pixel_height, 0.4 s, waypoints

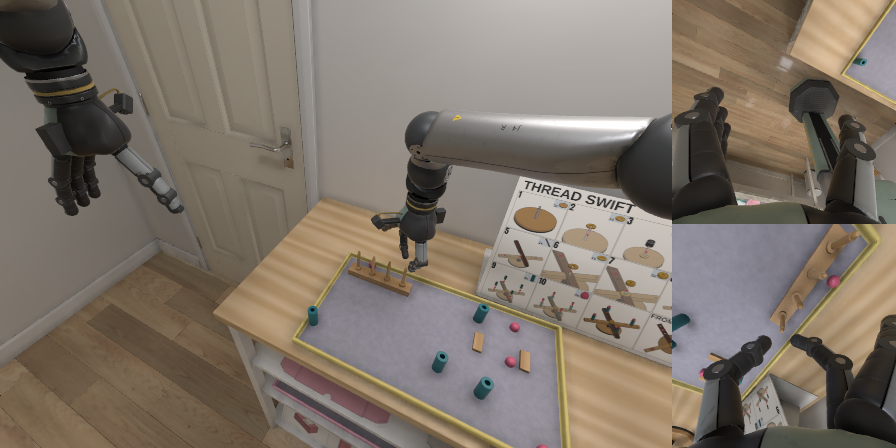R 167 497 478, -1 100 0, -21 0 98, 21, tips 0 -24 145, 23 102 130, 0 15 146, -23 102 130. L -316 259 369, 0 100 0, 99 0 -11, 126, tips 0 76 145, 23 -74 147, 0 -74 147, -23 -74 147. Base. Camera 614, 0 64 77, 100 0 0

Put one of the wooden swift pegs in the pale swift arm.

R406261105500500500499t500504500i500500499m500503500r500501500 L125199355 B500500500
